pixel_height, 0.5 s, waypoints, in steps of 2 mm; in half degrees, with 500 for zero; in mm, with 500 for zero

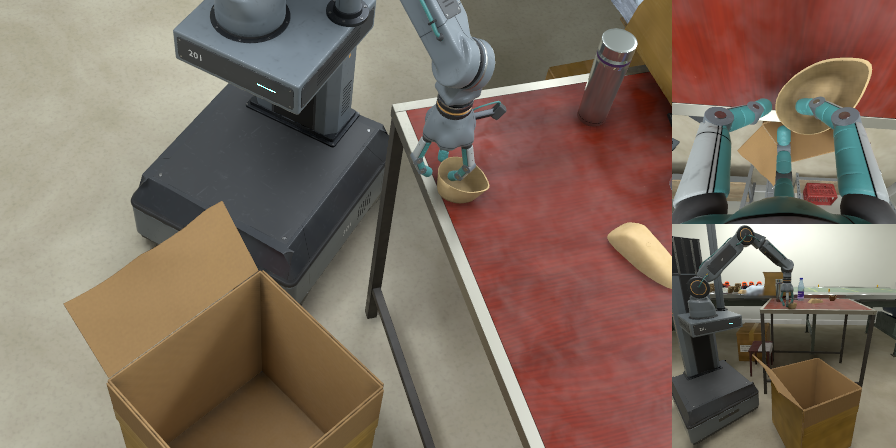R 254 1318 1136, 0 100 0, -18 0 -98, 33, tips 0 -24 147, 21 12 147, -22 12 147. Camera 2090, 4 80 60, 100 -5 0

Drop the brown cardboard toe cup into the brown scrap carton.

R440169382500500500481t500510500i491495500m509495500
